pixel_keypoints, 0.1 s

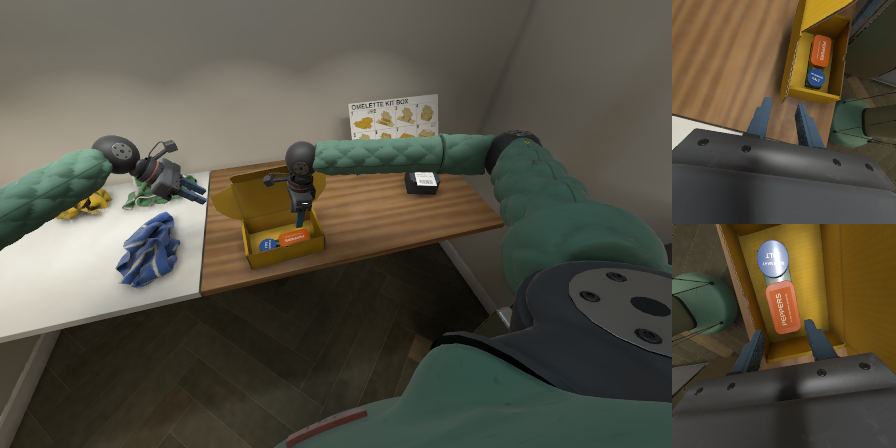R -123 -23 812, -18 68 71, -33 -72 61, 56. L -396 -84 764, 57 37 73, 34 70 -62, 34. Camera 717, 0 -68 -73

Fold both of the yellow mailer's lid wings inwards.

R490431517483488512477467505 L321425501
